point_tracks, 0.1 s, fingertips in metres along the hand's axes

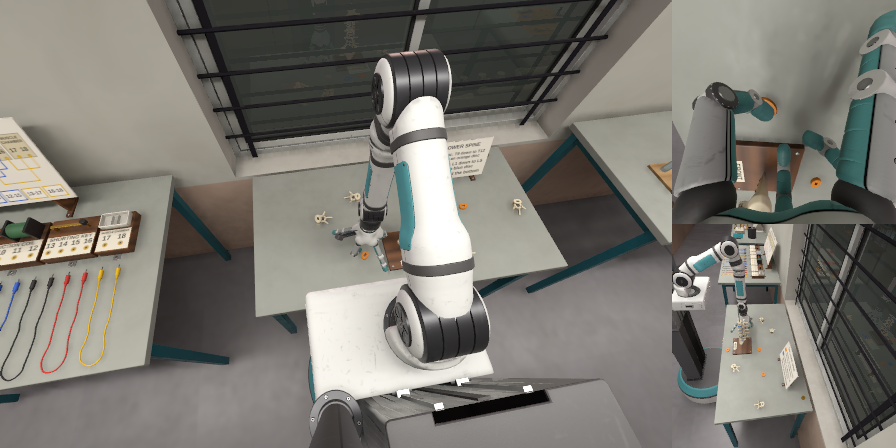R 104 73 1019, 0 46 89, 62 -69 36, 46, tips 0 -31 132, 111 -36 131, 18 25 133, -19 25 132, -113 -37 129. Base. Camera 981, 0 -48 -88
0: (366.8, 228.6, 0.912)
1: (358.1, 249.7, 1.007)
2: (368.8, 236.6, 1.031)
3 thumb: (0.000, -0.031, 0.132)
4 index: (0.111, -0.036, 0.131)
5 middle: (0.018, 0.025, 0.133)
6 ring: (-0.019, 0.025, 0.132)
7 little: (-0.113, -0.037, 0.129)
base: (0.000, 0.000, 0.000)

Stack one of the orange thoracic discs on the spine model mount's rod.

0: (368.7, 233.4, 0.904)
1: (360.4, 255.5, 0.996)
2: (369.9, 241.5, 1.023)
3 thumb: (0.000, -0.031, 0.133)
4 index: (0.113, -0.036, 0.130)
6 ring: (-0.019, 0.025, 0.133)
7 little: (-0.113, -0.036, 0.129)
